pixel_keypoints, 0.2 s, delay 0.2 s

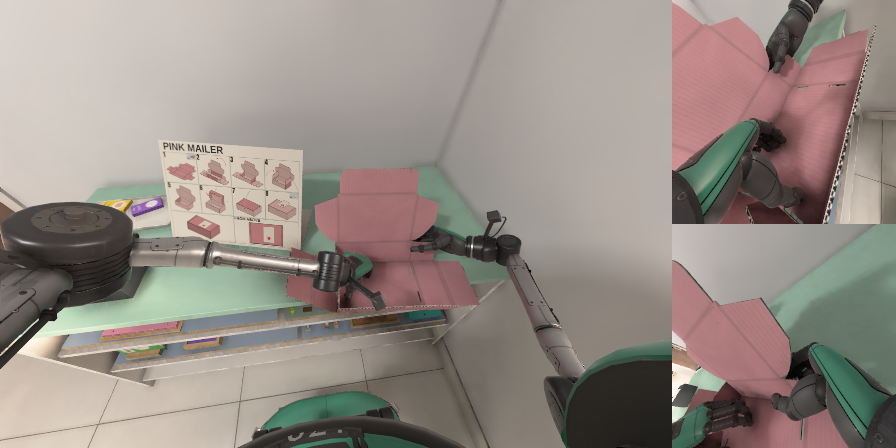R 220 59 644, -95 30 6, -11 -51 85, 21, tips 15 29 124, 21 65 125, 4 65 125, -12 65 121, -28 67 109. L 60 165 609, -1 68 74, -61 58 -54, 70, tips 15 -4 124, 21 -89 125, 4 -89 125, -12 -90 122, -27 -91 108. Base. Head -8 42. Camera 574, 1 -68 -73

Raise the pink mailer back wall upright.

R615508484577540516572528498t500500500i500498499m500500500r500500501l500500500 L525553511510611504530572512t501497500i500500500m500491500r500500500l500500500 B500500500
